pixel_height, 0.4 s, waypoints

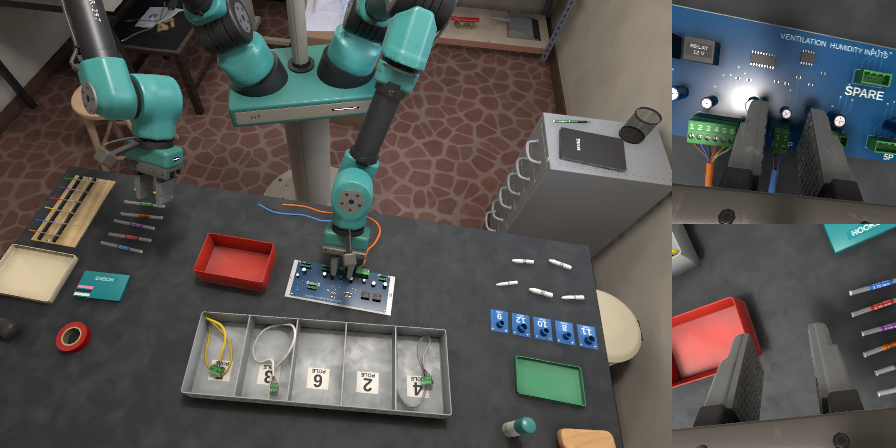R -370 639 475, -19 83 -52, -94 0 34, 35. L 11 810 390, -10 88 -47, -98 -1 19, 25. Camera 851, 0 85 53, 100 1 0

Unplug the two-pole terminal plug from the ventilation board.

R154193212500500500501 L342267042500500500475
